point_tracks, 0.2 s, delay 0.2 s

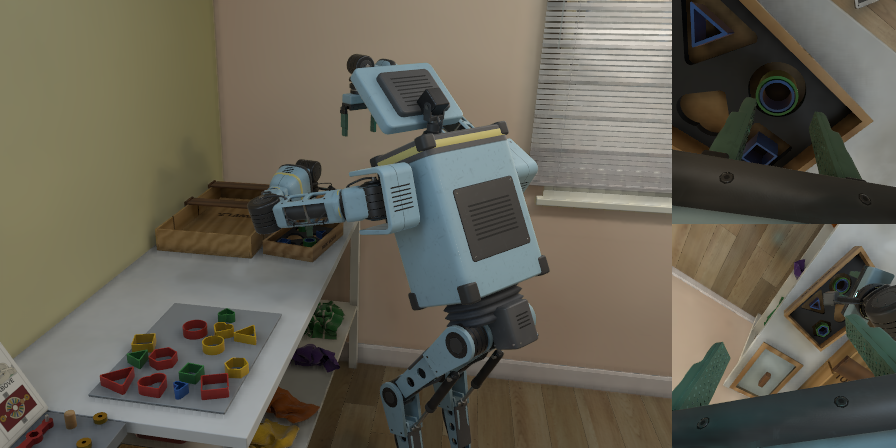R 77 -309 2085, -1 94 35, -80 20 -57, 110. L -92 19 2150, 0 94 35, 12 34 -93, 51. Base. Camera 841, 1 -94 -35
0: (359.0, 92.6, 2.043)
1: (373.3, 127.0, 2.122)
2: (342.7, 131.7, 2.048)
10: (307.4, 195.0, 2.108)
11: (308.8, 232.4, 2.117)
12: (307.0, 225.0, 2.183)
base: (0.000, 0.000, 0.000)

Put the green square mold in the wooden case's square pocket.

0: (359.0, 92.6, 2.043)
1: (373.3, 127.0, 2.121)
2: (342.7, 131.7, 2.048)
10: (297.7, 197.5, 2.021)
11: (298.5, 236.5, 2.029)
12: (298.1, 228.7, 2.096)
